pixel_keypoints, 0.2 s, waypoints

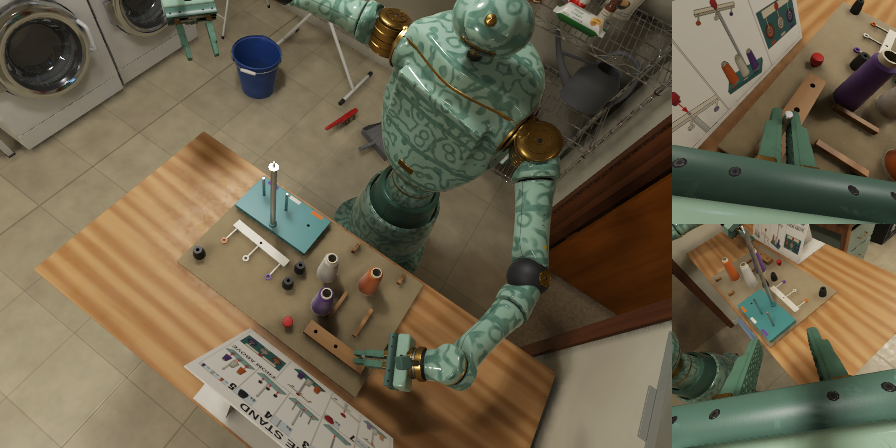R -310 -398 907, 24 95 20, -91 29 -31, 50. L 54 304 888, -88 7 47, 19 -85 49, 7. Base. Camera 994, 15 -46 -88

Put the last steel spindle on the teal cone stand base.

L573705500523691498522704501 B500500500
